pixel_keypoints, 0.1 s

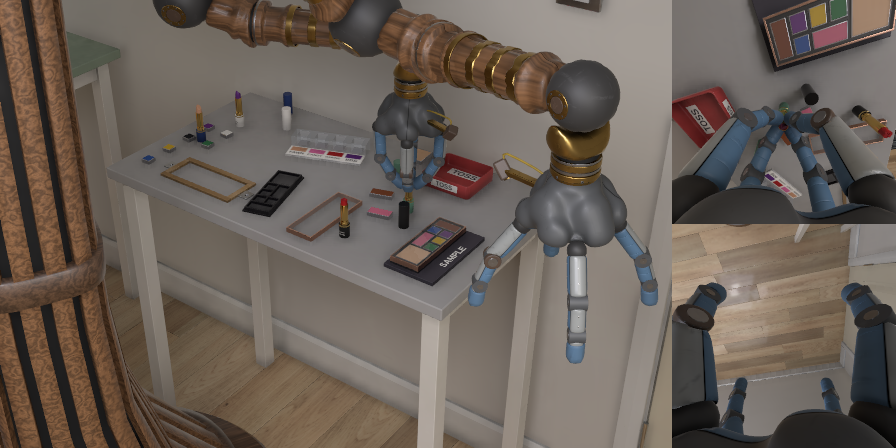R 292 90 1302, 4 84 55, 100 -1 -6, 195, tips 0 -110 179, 109 0 179, 0 109 179, -109 0 179. L 136 -82 1888, 2 84 54, -15 54 -83, 8, tips 0 13 178, 15 0 178, 0 -14 179, -14 0 178. Camera 1017, -2 -84 -54

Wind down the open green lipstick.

R732487500r500500500 L573349501569439504574431499t500487493i480500488m499521488r519500488
